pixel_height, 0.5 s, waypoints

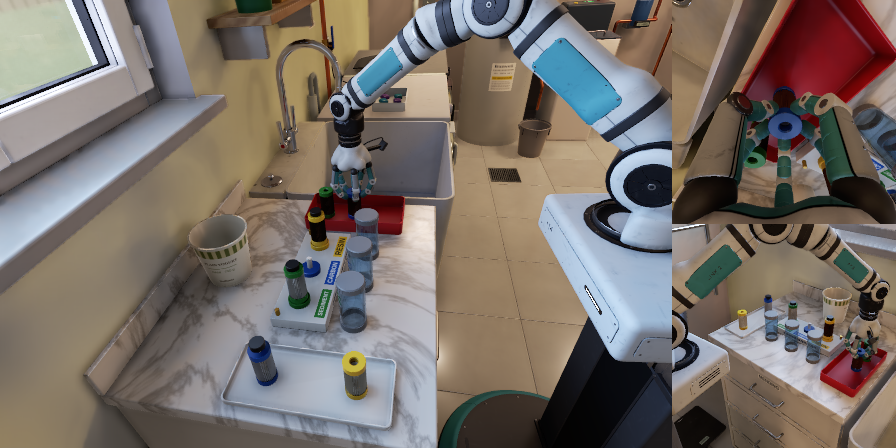R 4 564 921, 0 100 0, -49 0 -87, 33, tips 0 -24 146, 24 -8 146, 15 20 146, -14 19 145, -22 -6 146. Base. Camera 650, -5 59 81, 100 8 0

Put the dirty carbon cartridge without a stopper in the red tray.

R352192083500500500488t500499500i501500501m501500501r500501501l499500501
